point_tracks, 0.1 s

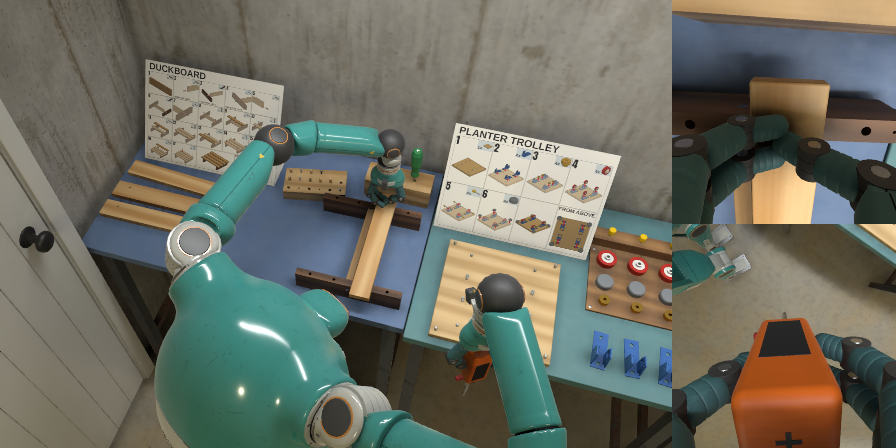R 255 249 1178, 1 59 81, 96 -23 15, 35, tips 0 -25 144, 12 27 146, -12 27 146. L 136 -60 1770, 1 58 81, 96 22 -17, 0, tips 0 2 137, 12 -5 139, -12 -6 139. Base. Camera 1483, -1 -59 -81
0: (485.7, 329.2, 1.081)
1: (460.2, 362.9, 1.174)
2: (488.2, 355.0, 1.183)
3: (0.000, -0.025, 0.144)
4: (0.012, 0.027, 0.146)
5: (-0.012, 0.027, 0.146)
10: (386.9, 172.9, 1.672)
11: (388.0, 201.9, 1.768)
12: (380.9, 200.4, 1.771)
13: (0.000, 0.002, 0.137)
14: (0.012, -0.005, 0.139)
15: (-0.012, -0.006, 0.139)
base: (0.000, 0.000, 0.000)

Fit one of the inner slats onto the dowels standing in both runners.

0: (486.7, 328.2, 1.081)
1: (464.9, 360.9, 1.175)
2: (485.3, 355.2, 1.181)
3: (0.000, 0.009, 0.128)
4: (0.012, -0.003, 0.134)
5: (-0.012, -0.004, 0.133)
10: (387.3, 176.8, 1.682)
11: (388.6, 205.6, 1.777)
12: (381.2, 204.0, 1.781)
13: (0.000, 0.009, 0.142)
14: (0.012, -0.010, 0.144)
15: (-0.012, -0.011, 0.144)
